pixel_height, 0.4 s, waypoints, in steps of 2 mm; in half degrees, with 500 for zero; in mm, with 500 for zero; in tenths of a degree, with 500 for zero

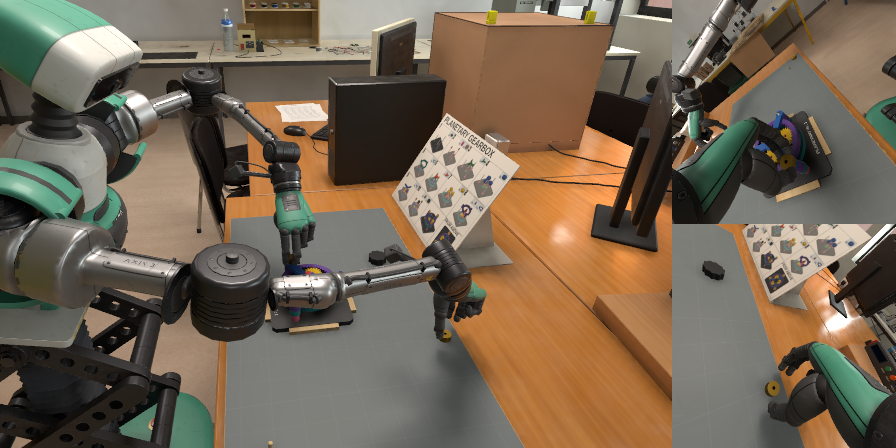R 222 596 685, 0 100 0, 57 0 82, 48, tips 15 16 124, 24 78 126, 6 78 125, -10 40 66, -22 39 60. L -93 549 840, 0 100 0, -30 0 95, 17, tips 15 -30 124, 24 -61 125, 5 -62 125, -10 -42 56, -22 -42 51. Base. Camera 1377, 1 49 87, 100 -2 0

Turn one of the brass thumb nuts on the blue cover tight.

R446322391500500500499t500500500i500500500m500501500r500500499l500500500 L288255414500598500485t501470488i498512496m500512495r499500499l501501500 B500500500
